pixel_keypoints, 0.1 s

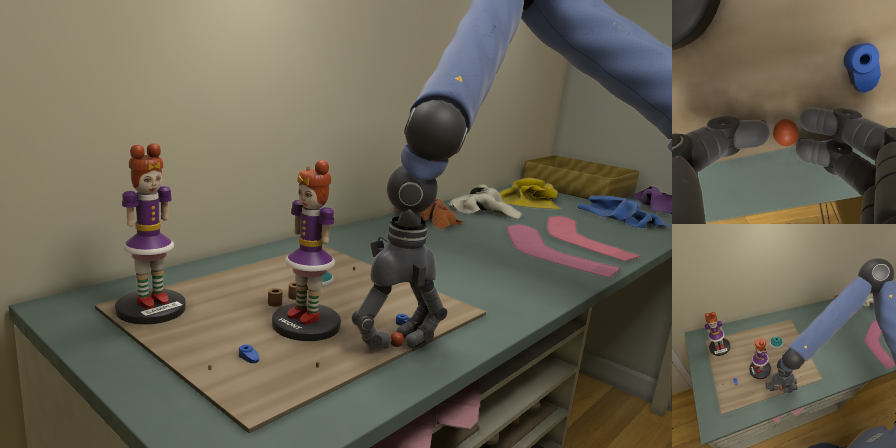R 99 197 990, -7 95 30, 88 -8 46, 24, tips 0 -24 159, 15 23 160, -15 22 160. Camera 488, 6 -95 -30

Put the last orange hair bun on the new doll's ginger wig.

R565575500550677502566672498t500505500i500496500m500496500
